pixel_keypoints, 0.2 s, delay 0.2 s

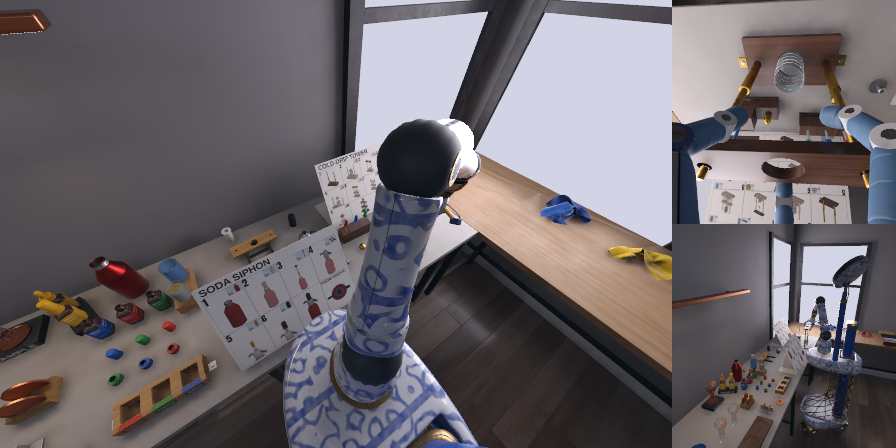R 277 -28 751, -8 44 90, -100 -4 -7, 81, tips 0 -44 146, 39 22 146, -49 28 146. Base. Camera 790, 0 -66 -75

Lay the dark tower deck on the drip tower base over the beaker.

R596446504595484488569484492t500500500i500500500m510495499 B500500500
